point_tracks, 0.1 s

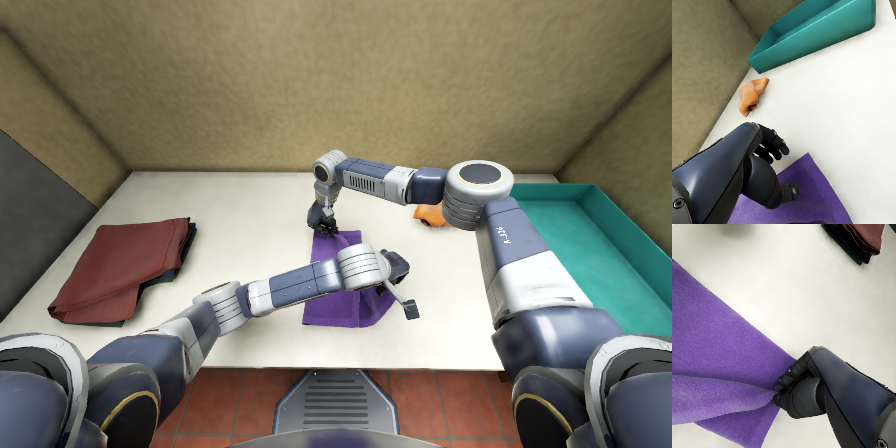R -13 25 712, 48 55 69, -88 30 38, 1, tips 15 36 126, 22 51 126, 3 51 125, -13 47 122, -28 49 109. L 137 158 588, 0 63 77, -77 50 -41, 41, tips 14 -19 125, 21 -75 125, 4 -75 125, -13 -75 122, -28 -78 109. Base. Head 0 52. Camera 620, 0 -62 -79
0: (309.6, 208.5, 0.630)
1: (333.8, 230.2, 0.708)
2: (328.1, 232.0, 0.716)
3: (0.015, 0.036, 0.126)
4: (0.022, 0.051, 0.126)
5: (0.003, 0.051, 0.125)
6: (-0.013, 0.047, 0.122)
7: (-0.028, 0.049, 0.109)
10: (397.7, 260.4, 0.496)
11: (379.7, 291.3, 0.576)
12: (395.6, 276.9, 0.601)
13: (0.014, -0.019, 0.125)
14: (0.021, -0.075, 0.125)
15: (0.004, -0.075, 0.125)
16: (-0.013, -0.075, 0.122)
17: (-0.028, -0.078, 0.109)
base: (0.000, 0.000, 0.000)
head: (0.001, 0.902)

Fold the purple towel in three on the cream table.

0: (309.6, 208.5, 0.630)
1: (333.7, 230.2, 0.708)
2: (328.1, 232.0, 0.716)
3: (0.021, 0.079, 0.102)
4: (0.018, 0.027, 0.114)
5: (0.005, 0.040, 0.119)
10: (401.6, 259.9, 0.500)
11: (382.2, 290.9, 0.579)
12: (397.4, 276.3, 0.607)
13: (0.015, -0.019, 0.125)
14: (0.022, -0.075, 0.126)
